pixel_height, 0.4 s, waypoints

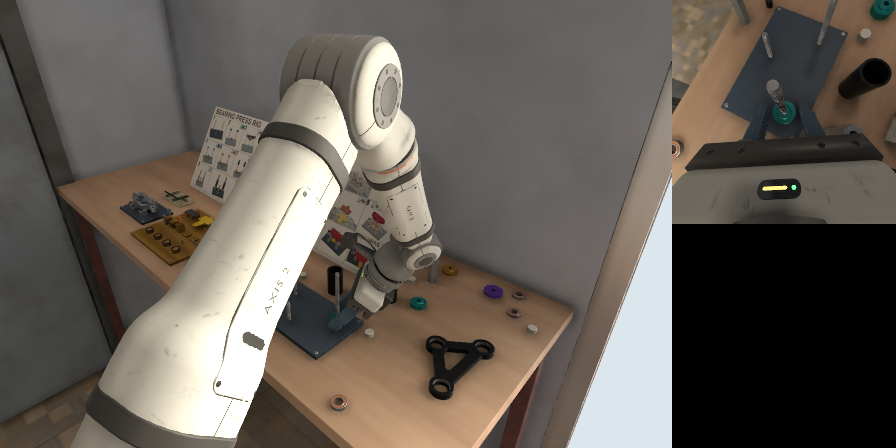R -1 545 644, -58 80 14, 24 0 97, 43. Base. Camera 571, -1 47 88, 100 1 0

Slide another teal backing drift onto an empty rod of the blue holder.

R347291083500499498500 B500500500
